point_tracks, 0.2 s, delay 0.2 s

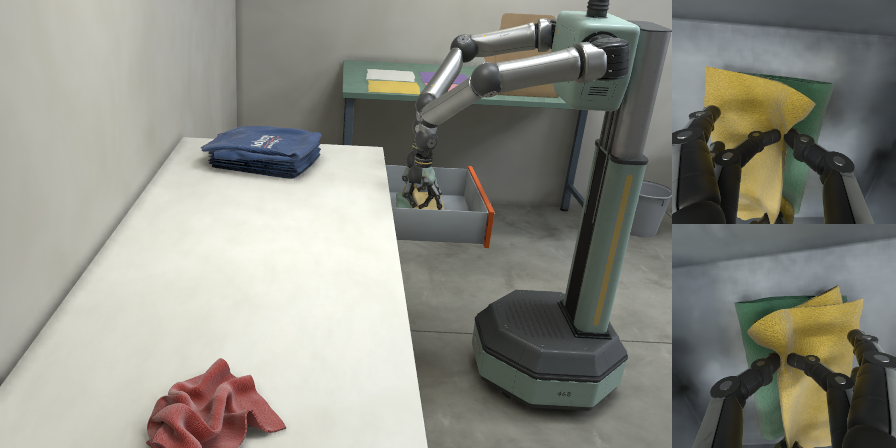R 292 -131 2536, -7 91 42, 100 8 -1, 4, tips 0 -11 144, 23 77 145, 0 10 144, -23 87 142. L 280 -64 2379, -8 91 40, -100 -8 0, 2, tips 0 9 144, 23 -77 145, 0 -11 144, -23 -78 145. Base. Camera 1625, 5 -91 -41
0: (418.5, 156.3, 2.486)
1: (411.3, 187.0, 2.536)
2: (417.8, 187.5, 2.536)
3: (0.000, -0.011, 0.144)
4: (0.023, 0.077, 0.145)
5: (0.000, 0.010, 0.144)
6: (-0.023, 0.087, 0.142)
10: (420.9, 171.3, 2.331)
11: (413.3, 204.0, 2.379)
12: (419.6, 204.5, 2.379)
13: (0.000, 0.009, 0.144)
14: (0.023, -0.077, 0.145)
15: (0.000, -0.011, 0.144)
16: (-0.023, -0.078, 0.145)
base: (0.000, 0.000, 0.000)

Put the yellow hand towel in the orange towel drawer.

0: (414.3, 159.1, 2.491)
1: (408.4, 189.9, 2.542)
2: (413.9, 190.2, 2.541)
3: (0.000, 0.013, 0.130)
5: (0.000, -0.022, 0.123)
6: (-0.023, 0.089, 0.140)
10: (416.3, 174.5, 2.336)
11: (409.9, 207.1, 2.384)
12: (415.7, 207.5, 2.384)
13: (0.000, -0.015, 0.130)
14: (0.023, -0.078, 0.144)
15: (0.000, 0.022, 0.124)
